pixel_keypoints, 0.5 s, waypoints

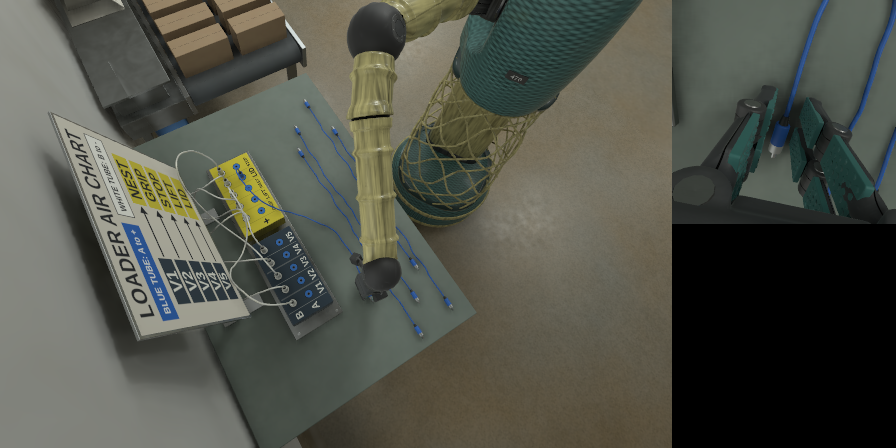R 91 184 970, -4 34 94, 92 -35 17, 24. Base. Camera 1809, 4 -34 -94

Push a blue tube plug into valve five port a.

R537582501528596503534592499 B500500500
